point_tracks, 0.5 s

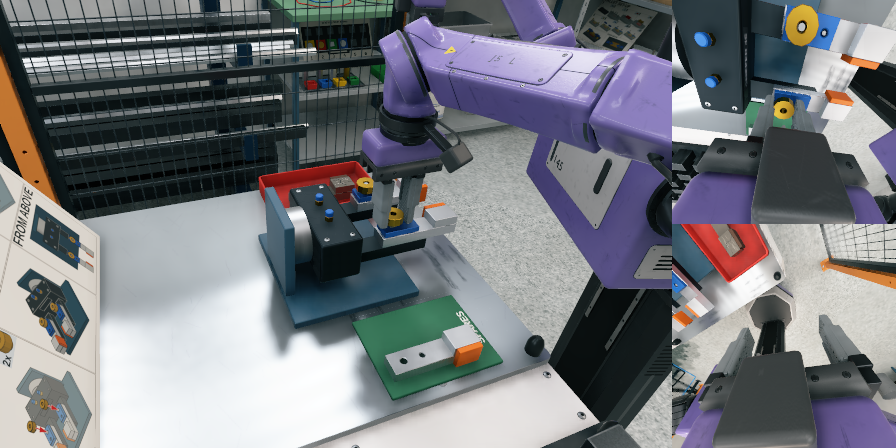R 141 -293 833, -5 79 61, -4 -61 79, 94. L 79 -14 651, -5 79 60, 93 -19 32, 28. Base. Camera 502, 5 -79 -61
0: (426.1, -18.1, 0.760)
1: (420.9, 68.2, 0.788)
2: (409.5, 46.8, 0.878)
10: (404.2, 133.3, 0.578)
11: (407.8, 209.4, 0.659)
12: (376.6, 215.7, 0.643)
base: (0.000, 0.000, 0.000)

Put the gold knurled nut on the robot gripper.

0: (426.2, -18.2, 0.760)
1: (421.0, 68.1, 0.788)
2: (409.6, 46.7, 0.878)
10: (404.2, 133.0, 0.580)
11: (402.7, 218.8, 0.641)
12: (382.7, 205.8, 0.663)
